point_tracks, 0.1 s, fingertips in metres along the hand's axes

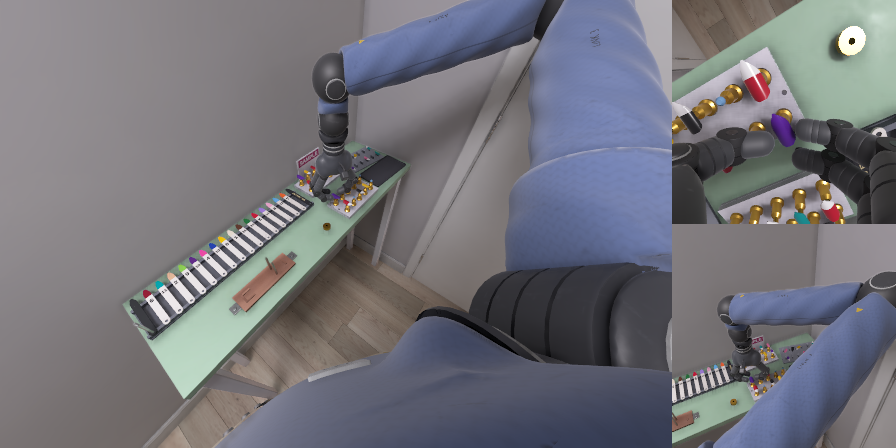R -6 -100 765, 0 60 80, -94 28 -20, 17, tips 0 -20 158, 15 19 160, -15 19 160. Base. Camera 571, 0 -64 -77
0: (332.9, 165.5, 0.669)
1: (338.4, 192.5, 0.769)
2: (328.3, 195.2, 0.761)
3 thumb: (0.000, -0.020, 0.158)
4 index: (0.015, 0.019, 0.160)
5 middle: (-0.015, 0.019, 0.160)
base: (0.000, 0.000, 0.000)

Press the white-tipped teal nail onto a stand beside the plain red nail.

0: (333.1, 164.4, 0.665)
1: (338.9, 191.5, 0.765)
2: (328.0, 194.4, 0.757)
3 thumb: (0.000, -0.022, 0.158)
4 index: (0.015, 0.021, 0.160)
5 middle: (-0.015, 0.021, 0.159)
